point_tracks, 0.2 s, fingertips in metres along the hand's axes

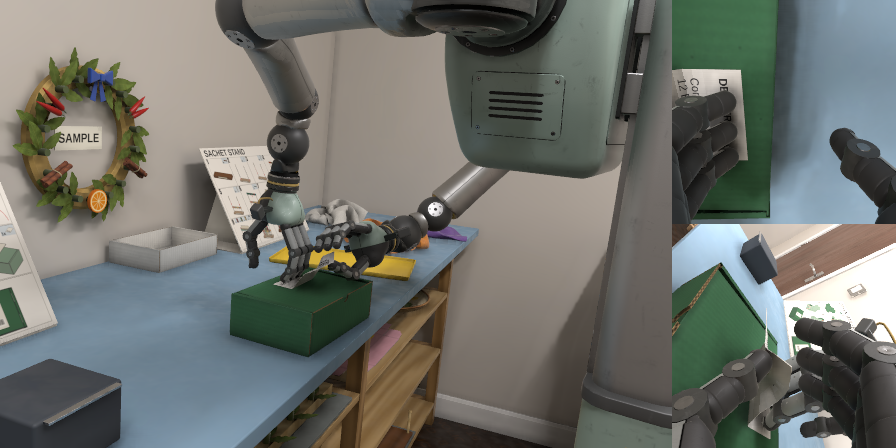R -6 57 1105, -64 16 -75, -25 -97 1, 17, tips 0 -18 145, 23 16 147, 0 17 147, -23 17 147. L -119 79 1137, -14 97 21, -88 -22 43, 66, tips 0 43 145, 23 -41 147, 0 -41 147, -23 -41 147. Base. Camera 391, 8 -98 -18
0: (370.8, 242.0, 1.195)
1: (334.3, 263.5, 1.105)
2: (329.3, 244.2, 1.106)
3 thumb: (0.000, -0.018, 0.145)
4 index: (0.023, 0.016, 0.147)
5 middle: (0.000, 0.017, 0.147)
6 ring: (-0.023, 0.017, 0.147)
10: (279.6, 203.0, 1.112)
11: (253.1, 259.2, 1.155)
12: (291.2, 270.6, 1.118)
13 thumb: (0.000, 0.043, 0.145)
14 index: (0.023, -0.041, 0.147)
15 middle: (0.000, -0.041, 0.147)
16 ring: (-0.023, -0.041, 0.147)
base: (0.000, 0.000, 0.000)

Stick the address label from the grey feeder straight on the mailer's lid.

0: (379.2, 241.8, 1.190)
1: (343.3, 263.9, 1.100)
2: (338.1, 243.5, 1.100)
3 thumb: (0.000, -0.018, 0.146)
4 index: (0.023, 0.017, 0.147)
5 middle: (0.000, 0.018, 0.147)
6 ring: (-0.023, 0.018, 0.147)
10: (281.3, 208.5, 1.112)
11: (253.2, 263.6, 1.156)
12: (291.4, 276.3, 1.120)
14 index: (0.023, -0.043, 0.148)
15 middle: (0.000, -0.042, 0.148)
16 ring: (-0.023, -0.045, 0.147)
